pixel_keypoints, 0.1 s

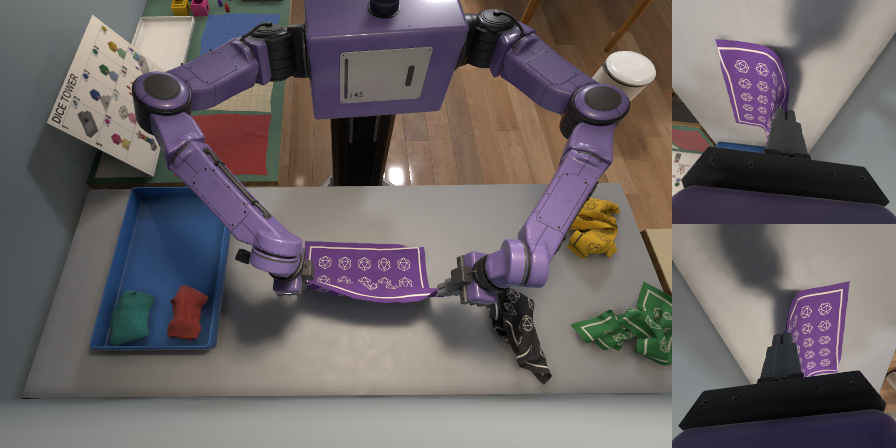R -81 131 787, 10 42 90, 4 -91 41, 2. L 240 143 777, -35 37 86, -5 91 -41, 2. Base. Camera 1757, -1 -42 -91

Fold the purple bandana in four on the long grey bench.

R451587510462614510463603506 L644601509606624510605613506
